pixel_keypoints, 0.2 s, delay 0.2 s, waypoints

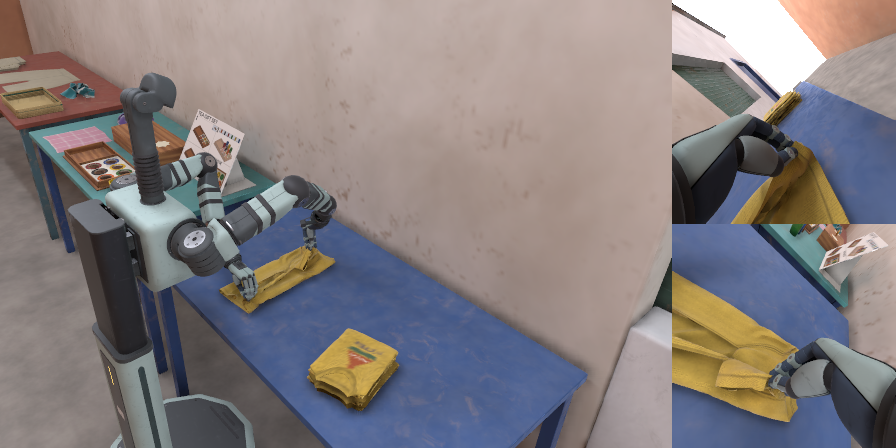R -93 81 1929, -2 95 30, -48 -27 84, 0, tips 13 35 105, 19 43 106, 3 40 106, -11 39 102. L -284 233 1754, 23 97 13, -68 6 73, 0, tips 17 -40 101, 19 -51 106, 7 -44 105, -10 -40 102. Base. Camera 1151, 2 -86 -51

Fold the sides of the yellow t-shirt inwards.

R473484501474534501472531501t506540473i495473484m501487492r500500500 L402553500409607500413607500t502471480i497528486m498511494r500499500 B500500500
